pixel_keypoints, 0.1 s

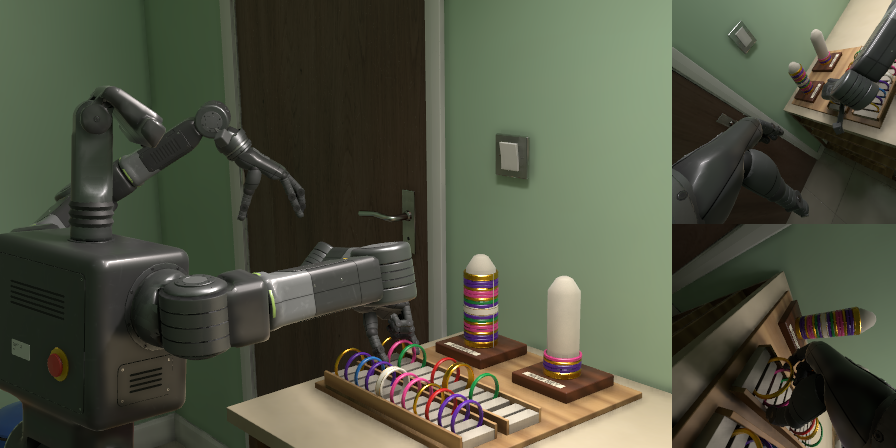R 120 245 1785, 35 90 -25, 81 -16 56, 40, tips 15 9 125, 15 85 126, 7 43 70, -10 40 61, -21 40 55. L -133 -22 1911, 4 98 22, -99 6 -9, 96, tips 15 12 123, 21 -106 124, 4 -106 125, -13 -107 122, -28 -104 102. Base. Camera 691, -3 -97 -22

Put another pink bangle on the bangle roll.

R540597499553688501571680497t501512500i501489500m500500497r500500497l500500498 L431395500406485500463480500 B500500500
